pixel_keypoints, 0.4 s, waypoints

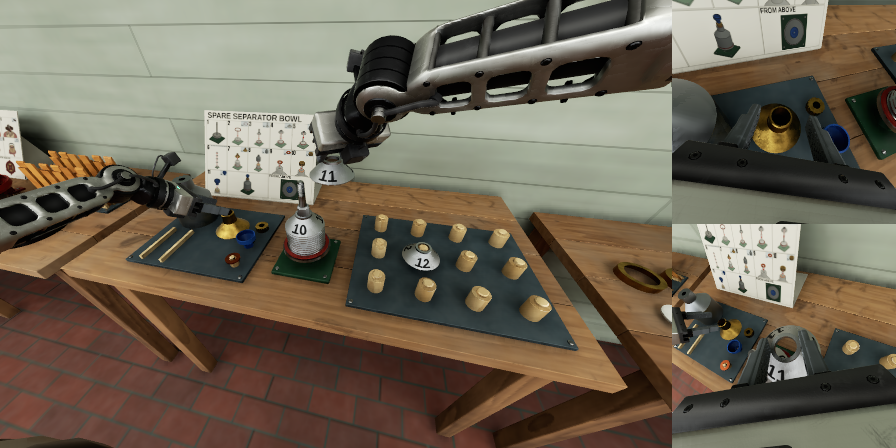R -7 -137 435, -29 6 95, 92 -24 30, 37. L -328 -48 620, 50 14 85, 76 41 -51, 60. Camera 445, 0 -78 -63

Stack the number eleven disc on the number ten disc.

R474374516450414515474409508 L332456500
